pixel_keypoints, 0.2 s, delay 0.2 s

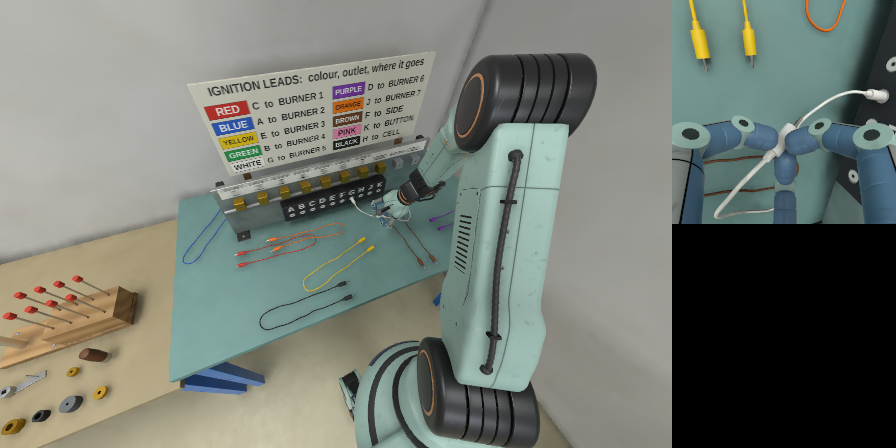R 163 -29 828, -34 36 87, -5 -93 36, 9, tips 0 -14 132, 8 5 130, -11 8 132. Base. Camera 1547, 0 -62 -78

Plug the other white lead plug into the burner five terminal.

R535462442526481470527474462t500505496i498500500m507492493
